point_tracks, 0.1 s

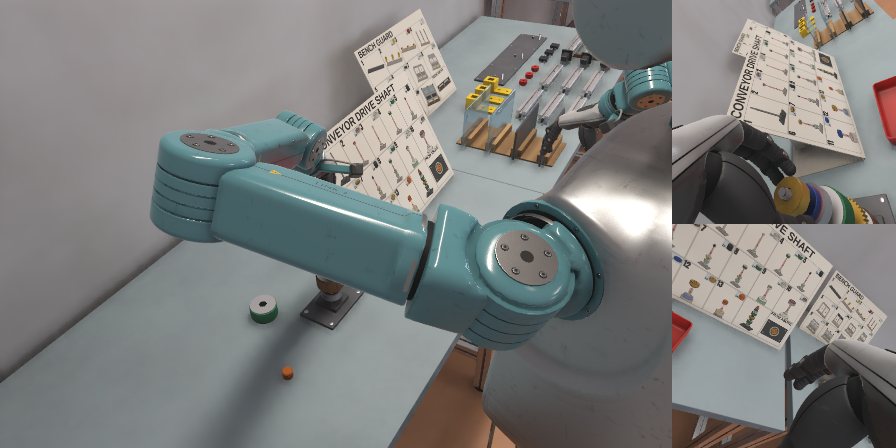R 469 -128 1147, 6 79 61, -54 -49 69, 96, tips 15 -12 123, 21 106 124, 4 106 125. L -21 -29 1017, 6 79 60, -9 61 -79, 40, tips 15 -19 124, 23 -75 126, 7 -74 125. Base. Camera 844, -6 -79 -61
0: (580.2, 104.7, 1.074)
1: (592.7, 171.8, 1.107)
2: (545.4, 147.8, 1.187)
3: (0.015, -0.012, 0.123)
4: (0.021, 0.106, 0.124)
5: (0.004, 0.106, 0.125)
10: (318.4, 147.9, 0.944)
11: (321.5, 217.0, 0.993)
12: (325.1, 197.2, 1.040)
13: (0.015, -0.019, 0.124)
14: (0.023, -0.075, 0.126)
15: (0.007, -0.074, 0.125)
base: (0.000, 0.000, 0.000)

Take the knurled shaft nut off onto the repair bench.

0: (580.0, 105.0, 1.074)
1: (592.5, 172.0, 1.108)
2: (545.3, 148.1, 1.187)
10: (318.3, 147.6, 0.945)
11: (316.3, 216.1, 0.996)
12: (329.4, 197.2, 1.040)
14: (0.023, -0.075, 0.125)
15: (0.006, -0.075, 0.125)
